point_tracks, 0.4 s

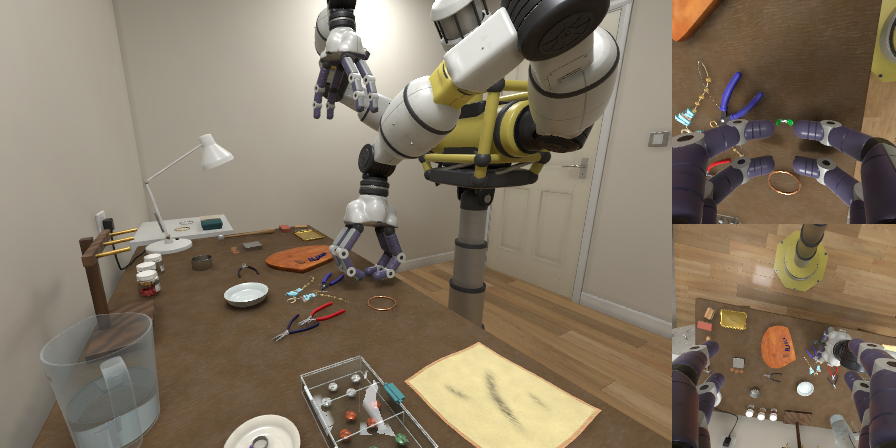R 25 -385 1043, 2 97 24, 60 17 -78, 202, tips 29 -117 235, 29 116 235, -29 116 235, -29 -116 235. L 80 156 883, -11 99 3, 94 9 33, 26, tips 29 26 211, 29 -26 210, -29 -26 210, -29 26 211. Camera 381, -2 -97 -24
0: (341.9, 69.8, 1.015)
1: (323.5, 112.0, 1.129)
2: (364.8, 104.5, 0.957)
3: (0.029, -0.117, 0.235)
4: (0.029, 0.116, 0.235)
5: (-0.029, 0.116, 0.235)
6: (-0.029, -0.116, 0.235)
10: (367.8, 235.9, 0.880)
11: (370.4, 277.9, 0.891)
12: (355.7, 277.4, 0.876)
13: (0.029, 0.026, 0.211)
14: (0.029, -0.026, 0.210)
15: (-0.029, -0.026, 0.210)
16: (-0.029, 0.026, 0.211)

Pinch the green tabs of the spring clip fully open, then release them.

0: (341.8, 69.9, 1.015)
1: (323.5, 112.1, 1.129)
2: (364.8, 104.6, 0.957)
10: (368.0, 238.5, 0.882)
11: (370.4, 280.5, 0.893)
12: (355.7, 279.9, 0.878)
14: (0.029, -0.026, 0.211)
15: (-0.029, -0.026, 0.211)
